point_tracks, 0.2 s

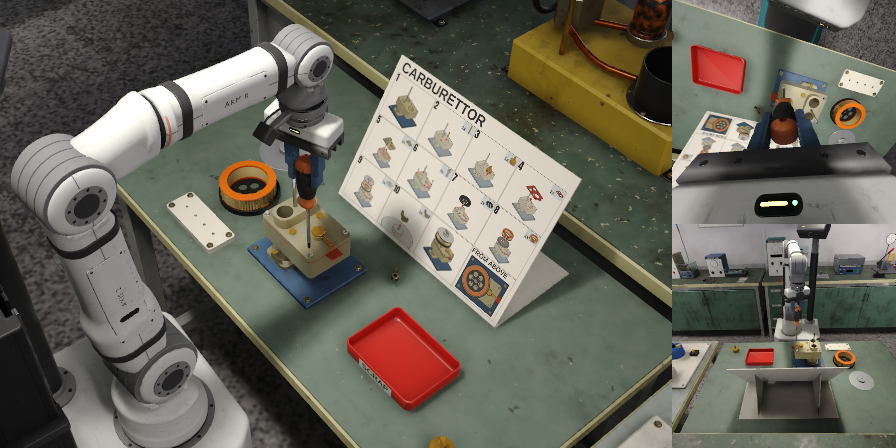R -47 -77 1435, 0 68 73, -86 -37 35, 31. Base. Camera 1292, 0 -68 -73
0: (302.4, 113.3, 1.347)
1: (318.6, 179.1, 1.426)
2: (290.6, 167.4, 1.444)
base: (0.000, 0.000, 0.000)

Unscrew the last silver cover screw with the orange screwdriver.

0: (303.0, 113.9, 1.347)
1: (310.1, 176.3, 1.431)
2: (299.4, 171.4, 1.439)
